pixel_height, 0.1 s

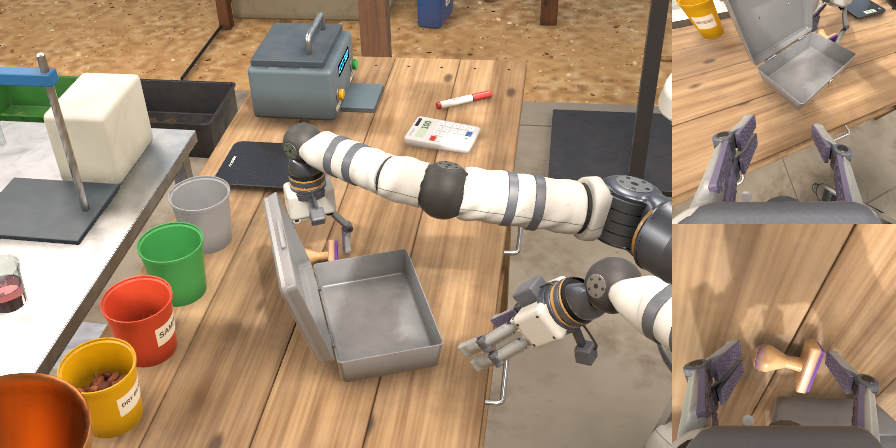R -116 1026 1316, 1 100 -4, 98 0 22, 101. L 145 900 938, -58 71 40, 57 0 82, 70. Camera 1047, -5 59 81, 100 8 0

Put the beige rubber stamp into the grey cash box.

R315252021500500500471 L488336147
